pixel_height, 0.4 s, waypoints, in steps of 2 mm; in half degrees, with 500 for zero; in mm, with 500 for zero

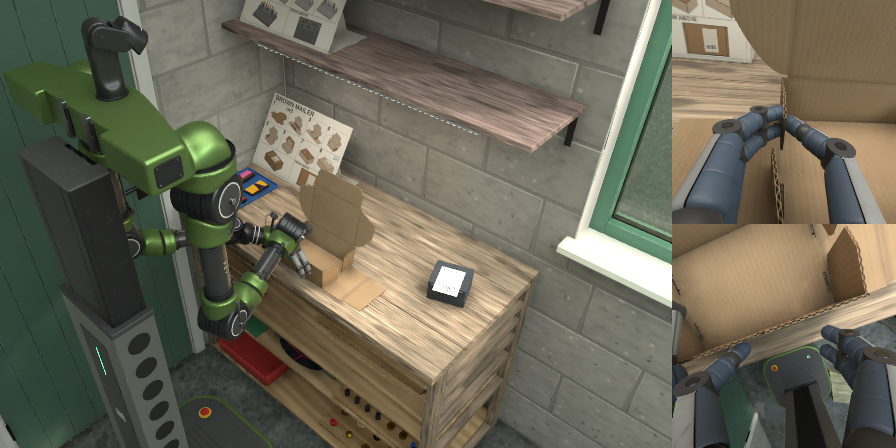R -124 1346 1481, 21 97 13, 54 0 -84, 77, tips 0 -46 146, 12 48 147, -12 48 147. L -142 1357 1652, 66 39 64, 70 0 -72, 0, tips 0 6 144, 12 -7 145, -12 -7 146. Camera 2274, 0 62 78, 100 0 0

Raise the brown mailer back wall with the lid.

R297263464500501500505t500495499i500500500m500500500 L293235452504501496500t500473482i500524487m500524486
